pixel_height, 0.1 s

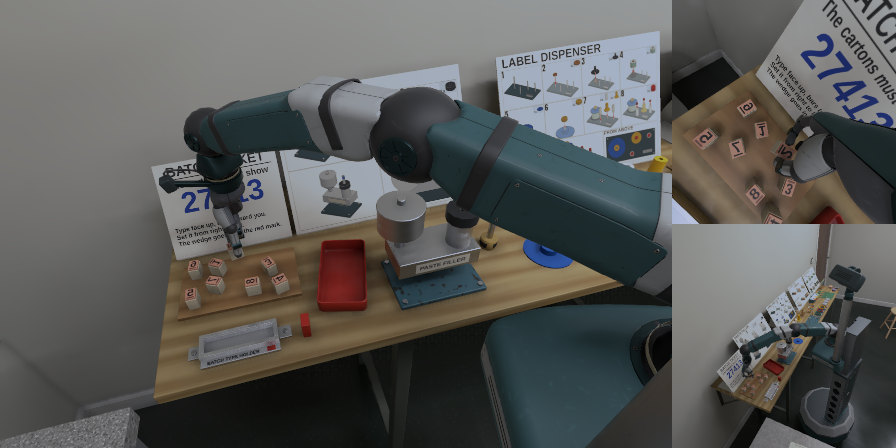R -226 511 519, 20 80 -57, -26 60 75, 0, tips 17 48 121, 23 73 99, 6 40 64. Camera 576, -5 66 75, 100 7 0

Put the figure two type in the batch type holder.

R240248069499475498500t503513493i500497501m500500500
